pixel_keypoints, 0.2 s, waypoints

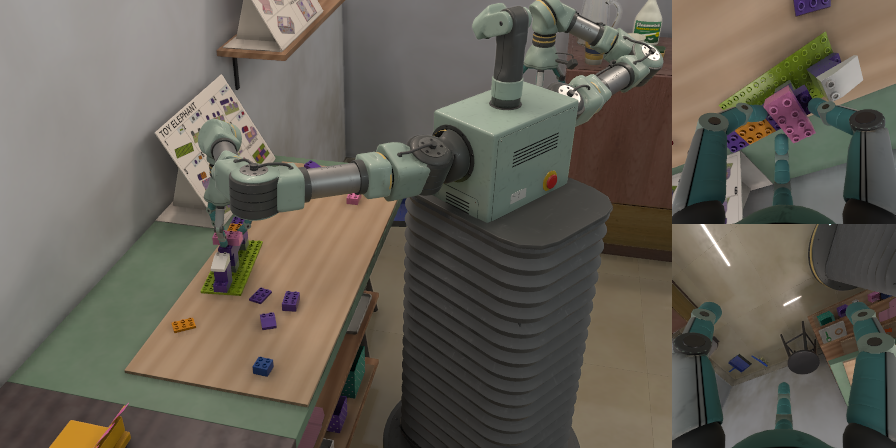R 554 -349 2114, 3 85 52, -96 17 -23, 142, tips 0 -82 147, 71 41 147, -71 41 147. L -251 21 1796, 1 87 49, -18 48 -86, 49, tips 0 39 146, 23 -17 145, -23 -17 145. Base. Camera 1056, -3 -85 -52

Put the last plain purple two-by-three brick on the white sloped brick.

R704247500 L388439498387521497397496500t500497500i506499501m492499501 B500500500
